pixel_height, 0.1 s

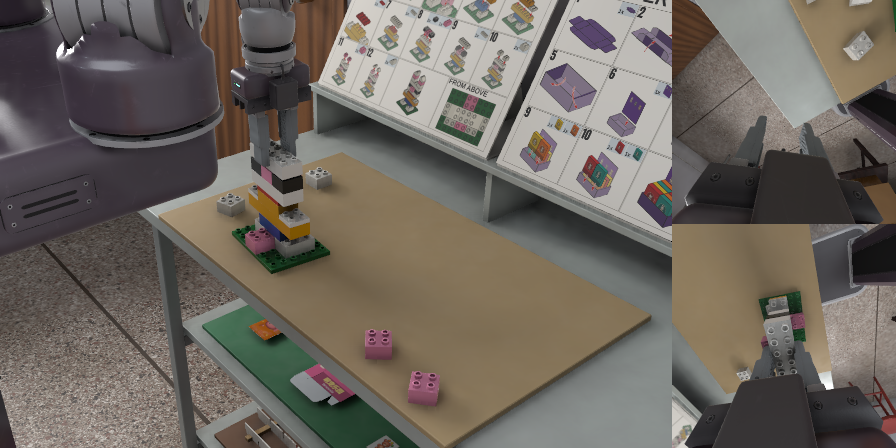R -88 480 1039, 1 100 0, -85 1 -53, 30. L -286 507 1269, 0 100 0, -13 0 -99, 48. Base. Camera 639, 0 50 87, 100 1 0

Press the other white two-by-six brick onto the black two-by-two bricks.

R274159147500500501470 L164108132500500500500 B500500500
